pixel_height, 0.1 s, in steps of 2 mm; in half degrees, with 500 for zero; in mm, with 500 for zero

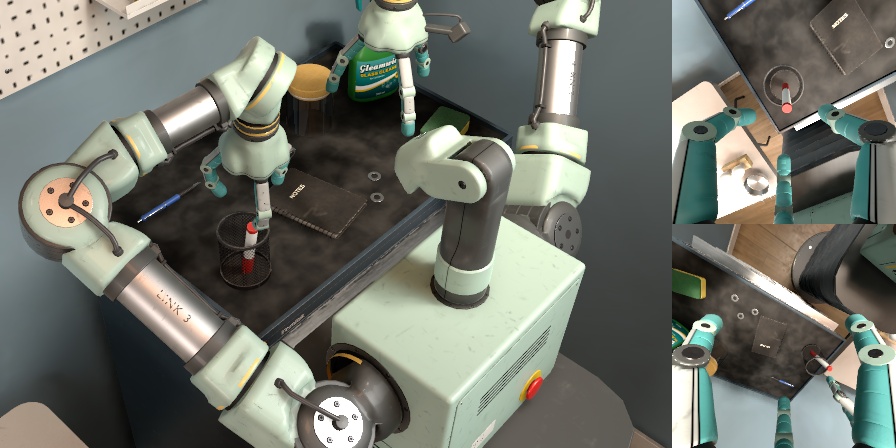R 93 758 1041, 0 100 0, -67 0 -74, 142, tips 0 -82 147, 71 41 147, -71 41 147. L -100 854 920, -9 98 17, 67 -6 74, 77, tips 0 52 147, 38 -22 146, -38 -22 146. Camera 2024, 2 70 71, 100 -2 0

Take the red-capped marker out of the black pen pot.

R387092633500500500500 L254208572506500502507t500499500i506497501m494497501
